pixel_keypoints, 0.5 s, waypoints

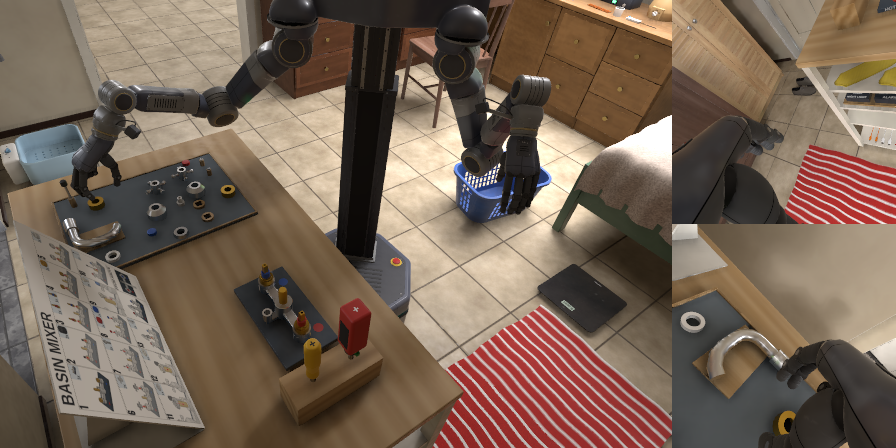R -596 -91 1145, -3 72 70, -68 49 -54, 55, tips 15 12 124, 23 82 125, 6 82 125, -10 41 66, -21 39 59. L 401 -76 1075, -4 72 69, 13 -68 72, 96, tips 15 12 123, 21 -106 124, 4 -106 125, -13 -107 122, -28 -104 102. Base. Camera 1693, 4 -72 -70

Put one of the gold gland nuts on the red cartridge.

R237391544269439539237455543t500500500i500500500m500500500r500500500l500500500 L681390500
